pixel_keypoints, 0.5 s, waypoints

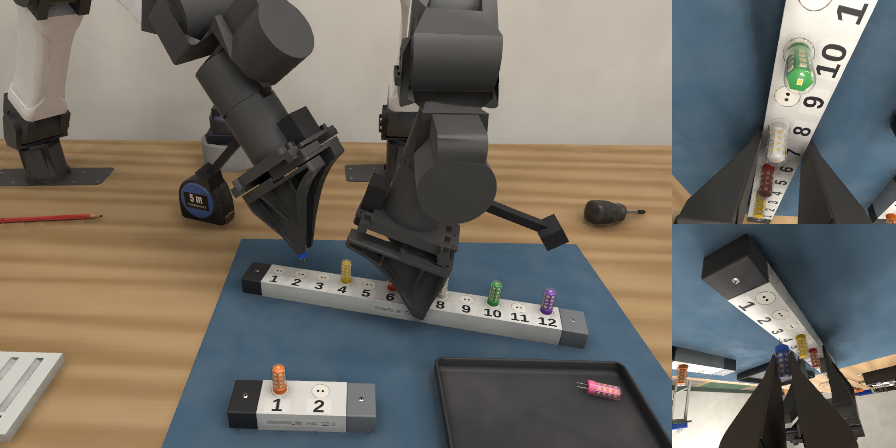R -39 19 542, 53 84 13, 50 -43 75, 11. L 92 79 533, -25 81 54, -25 48 -84, 35. Camera 1154, 0 -87 -50

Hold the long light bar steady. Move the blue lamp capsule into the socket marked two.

R403402514454552524468536516 L629470499583629508588591492
